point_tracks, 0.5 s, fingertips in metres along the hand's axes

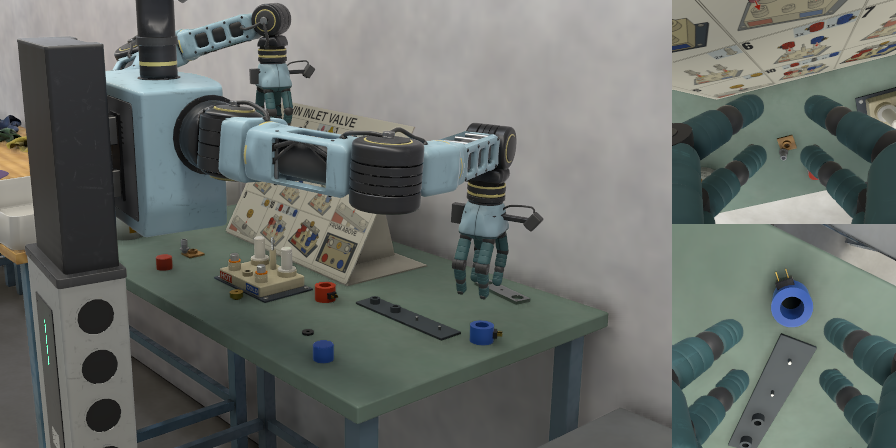R 230 92 1466, -2 96 28, -47 24 -85, 48, tips 19 -32 131, 19 32 131, -19 32 131, -19 -32 131. L -130 -206 1937, 1 96 27, 35 25 -90, 24, tips 19 20 131, 19 -20 131, -19 -19 131, -19 19 131. Base. Camera 1354, -1 -96 -27
0: (484.0, 208.1, 1.433)
1: (485.7, 274.5, 1.495)
2: (471.6, 286.8, 1.437)
3 thumb: (0.019, -0.032, 0.131)
4 index: (0.019, 0.032, 0.131)
5 middle: (-0.019, 0.032, 0.131)
6 ring: (-0.019, -0.032, 0.131)
10: (271.8, 68.2, 1.905)
11: (276.5, 127.1, 1.917)
12: (270.4, 123.9, 1.957)
13 thumb: (0.019, 0.020, 0.131)
14 index: (0.019, -0.020, 0.131)
15 middle: (-0.019, -0.019, 0.131)
16 ring: (-0.019, 0.019, 0.131)
base: (0.000, 0.000, 0.000)

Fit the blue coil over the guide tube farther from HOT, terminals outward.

0: (498.6, 237.3, 1.426)
1: (501.5, 303.1, 1.487)
2: (487.9, 316.6, 1.429)
5 middle: (-0.019, 0.033, 0.131)
10: (271.9, 68.2, 1.905)
11: (276.5, 127.1, 1.917)
12: (270.4, 123.9, 1.957)
13 thumb: (0.019, 0.020, 0.132)
